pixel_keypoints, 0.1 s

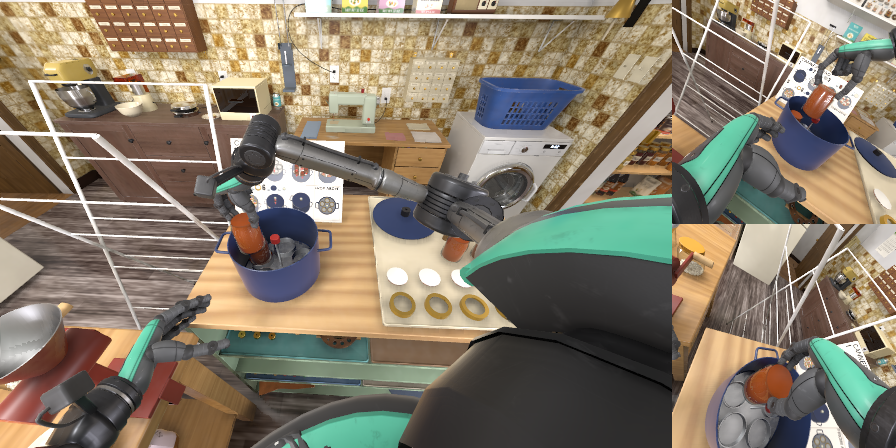R -212 -13 505, 1 70 71, -89 -32 33, 50, tips 15 12 125, 25 77 125, 6 77 125, -10 42 56, -22 41 51. L -235 184 424, 68 -4 74, 63 54 -56, 90, tips 15 6 124, 21 -99 126, 4 -100 125, -12 -100 122, -28 -100 105. Base. Head -32 42. Camera 599, 1 -73 -68

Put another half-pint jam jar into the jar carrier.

R392443553419511550401499539t502531494i498486498m500485496r500500501l500500500 L290685500t500500500i500500500m500500500r500500500l500500500 B500500500
